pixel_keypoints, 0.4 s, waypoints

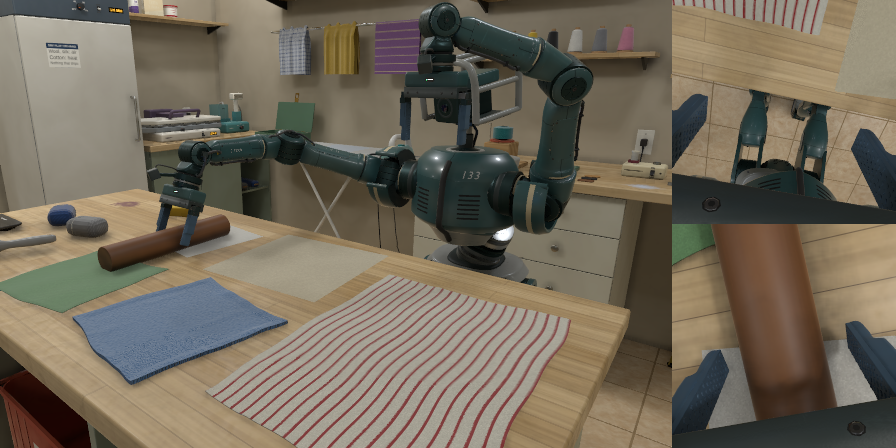R -394 30 1182, -25 97 -5, -80 -18 58, 90. L 189 -172 961, 0 96 28, -78 -18 59, 110. Base. Camera 398, 0 -96 -28

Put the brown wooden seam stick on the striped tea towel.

R348455499342530511327523487 L598273500 B500500500
